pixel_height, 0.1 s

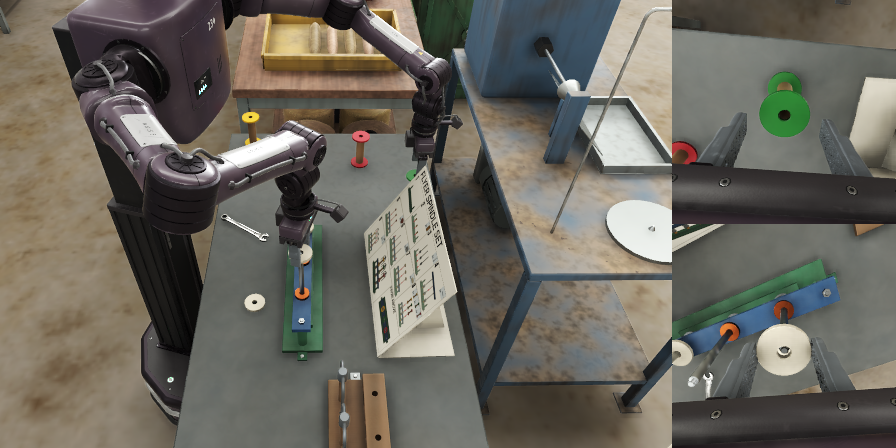R -60 877 773, 0 100 0, -27 0 -96, 50. L 248 984 1189, 0 100 1, 2 1 -100, 69. Base. Camera 1124, 1 72 70, 100 -2 0

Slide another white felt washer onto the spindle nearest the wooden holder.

R299253237500501498499 L417165141
